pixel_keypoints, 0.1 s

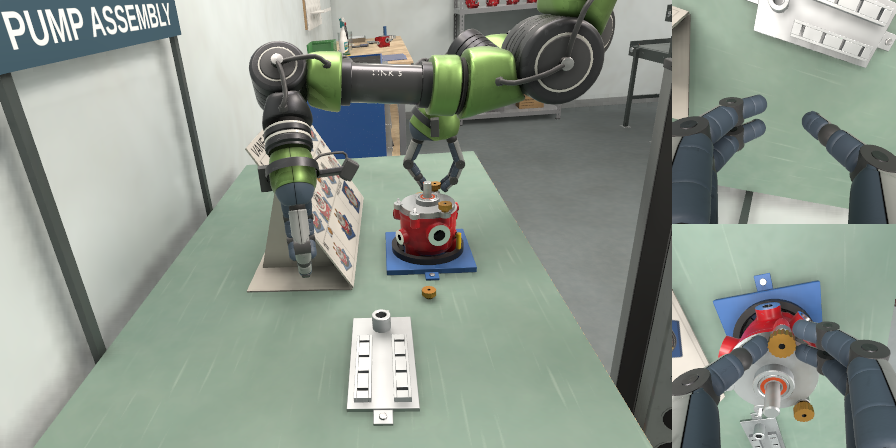R 192 -81 964, 10 90 42, 98 -3 -18, 21, tips 0 -22 145, 12 16 146, -12 17 146. L -44 45 677, 9 91 41, 12 40 -91, 30, tips 0 24 145, 12 -23 147, -12 -23 146. Base. Camera 1319, -9 -91 -41

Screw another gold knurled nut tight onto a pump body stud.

R597343499588438490605433507t500499500i500500501m500501501 L456422500t500500500i500500500m500500500 B500500500
